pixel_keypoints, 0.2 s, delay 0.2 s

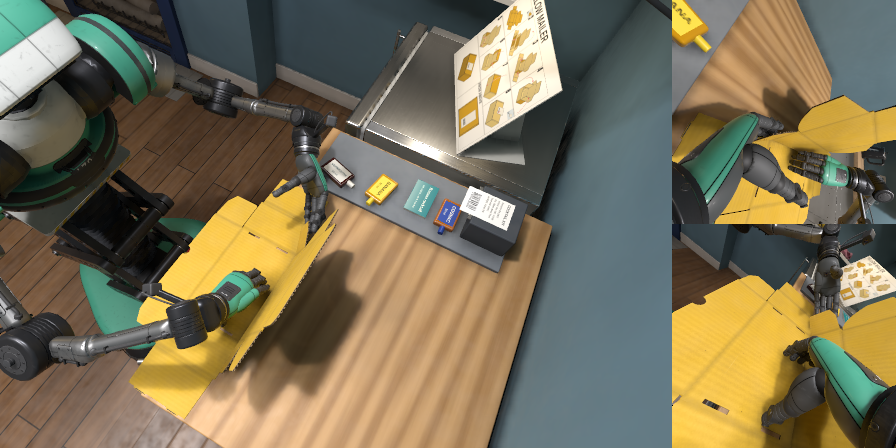R -212 165 875, -4 46 88, 48 -77 43, 93, tips 15 -8 124, 21 100 125, 4 100 125, -12 101 121, -28 100 105. L -88 -29 892, -49 76 -42, -64 -65 -42, 96, tips 15 12 123, 21 -106 124, 4 -106 125, -12 -109 121, -28 -105 102. Base. Camera 1724, 6 -48 -87

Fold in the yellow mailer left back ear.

R393590517388648517416587514t500504500i500500499m500503501r500501500l500502500 L469427474420458471458512473t500500500i500500500m500501500r500503500l500500500 B500500500
